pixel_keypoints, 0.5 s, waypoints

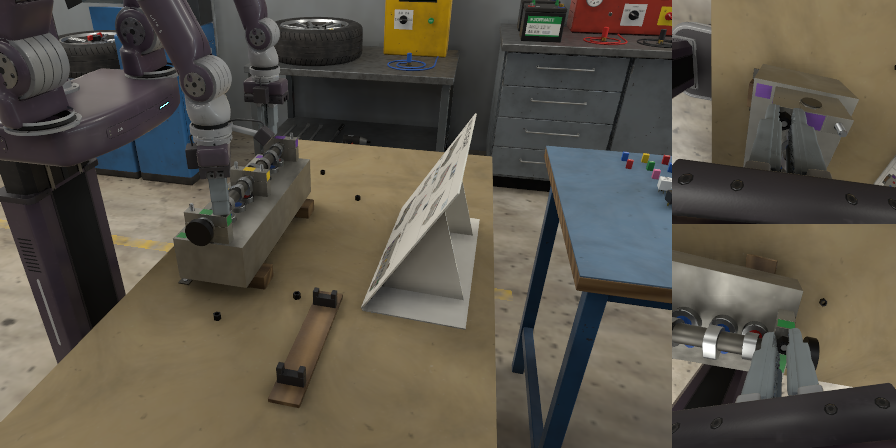R -205 -34 941, 0 87 49, 16 49 -86, 12. L -164 -230 1292, 0 87 49, 97 11 -19, 12. Base. Camera 627, 0 -87 -49

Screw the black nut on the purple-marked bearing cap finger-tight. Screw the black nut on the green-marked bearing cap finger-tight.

R377376501385467495385475506 L429285500433360496431357504 B500500500
